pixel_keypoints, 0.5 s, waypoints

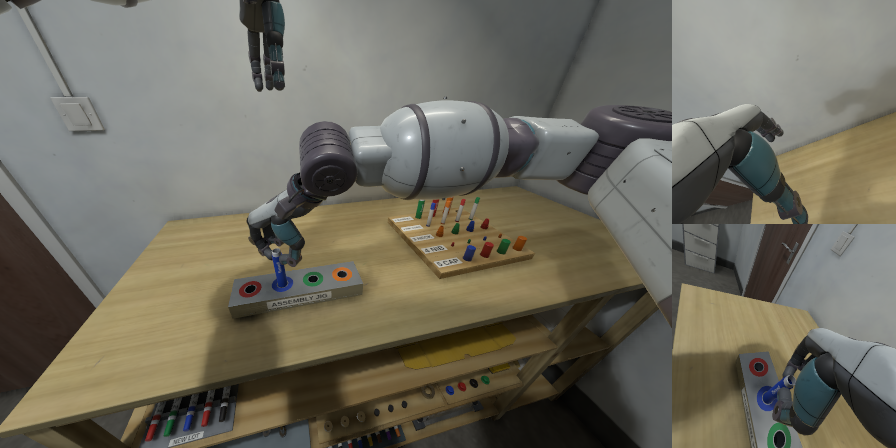R -124 76 480, 0 86 51, -87 -25 43, 7, tips 24 37 133, 27 73 136, 9 55 82. L -136 -299 468, 0 86 52, 41 47 -78, 119, tips 22 14 152, 30 -130 154, 6 -130 154. Base. Camera 1261, 0 -86 -52

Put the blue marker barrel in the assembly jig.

R435494530447566529440562523t501504499i500496498m500500501 L425169500 B500500500
